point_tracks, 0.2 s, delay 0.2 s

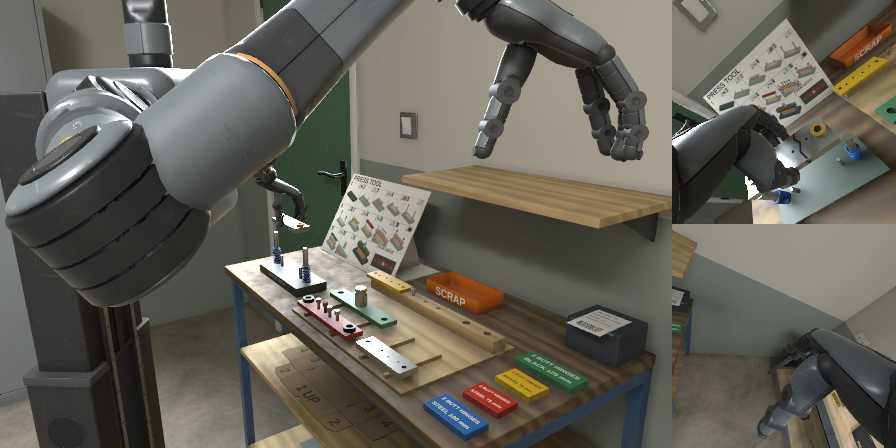R 199 -75 482, 3 96 26, 100 0 -9, 96, tips 17 -13 122, 29 106 123, 6 107 125, -18 107 121. L -137 -11 1537, 3 96 26, -86 16 -49, 42, tips 17 -19 124, 26 -77 125, 6 -77 124, -15 -77 121. Base. Camera 590, -3 -96 -27
0: (558.9, 5.0, 0.450)
1: (484.2, 144.0, 0.487)
2: (612.3, 141.9, 0.477)
3: (0.017, -0.013, 0.122)
4: (0.029, 0.106, 0.123)
5: (0.006, 0.107, 0.125)
6: (-0.018, 0.107, 0.121)
10: (286.9, 179.8, 1.505)
11: (279.7, 221.1, 1.522)
12: (298.4, 217.8, 1.552)
13: (0.017, -0.019, 0.124)
14: (0.026, -0.077, 0.125)
15: (0.006, -0.077, 0.124)
16: (-0.015, -0.077, 0.121)
base: (0.000, 0.000, 0.000)

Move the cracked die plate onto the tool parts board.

0: (559.5, 5.3, 0.449)
1: (484.6, 144.7, 0.486)
2: (613.1, 142.6, 0.475)
10: (299.2, 183.0, 1.451)
11: (293.9, 225.4, 1.471)
12: (308.4, 222.7, 1.494)
13: (0.020, -0.051, 0.113)
14: (0.024, -0.057, 0.121)
15: (0.006, -0.068, 0.122)
16: (-0.015, -0.072, 0.121)
